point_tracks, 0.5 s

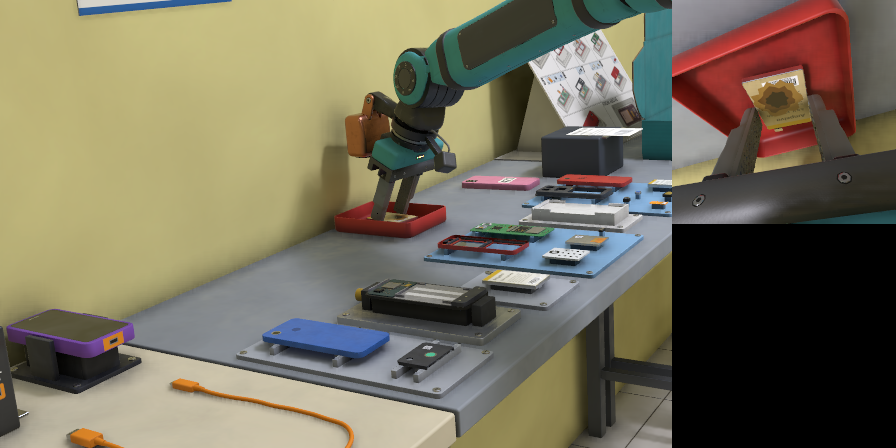R 83 -22 1482, -22 83 51, -70 23 -68, 43. Base. Camera 367, -9 -97 -24
0: (409.6, 140.2, 1.422)
1: (402.4, 204.2, 1.504)
2: (375.5, 213.0, 1.461)
base: (0.000, 0.000, 0.000)

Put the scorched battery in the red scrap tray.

0: (409.9, 145.9, 1.424)
1: (400.6, 210.1, 1.502)
2: (378.0, 217.6, 1.467)
